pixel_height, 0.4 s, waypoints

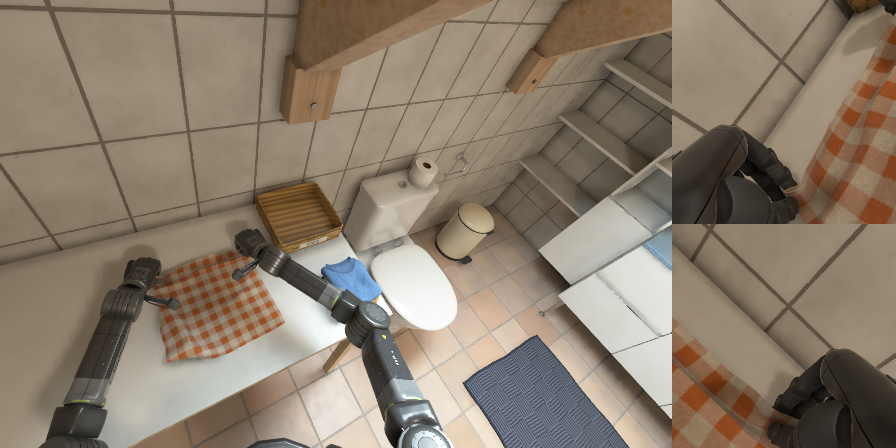R -92 956 612, -17 94 28, -61 -33 72, 0, tips 15 41 124, 21 54 126, 4 48 125, -13 47 122, -27 49 110. L -321 959 481, -13 95 29, 0 29 -96, 0, tips 14 -42 123, 21 -56 125, 4 -53 125, -13 -50 122, -27 -51 109. Base. Camera 994, 18 76 62, 97 -23 0

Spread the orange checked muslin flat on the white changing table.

R244250069499502501500t501513495i500491497m500497499r500501500l500500500 L153279068501493496501t501497499i500503499m500500500r500500500l500500500 B500500500
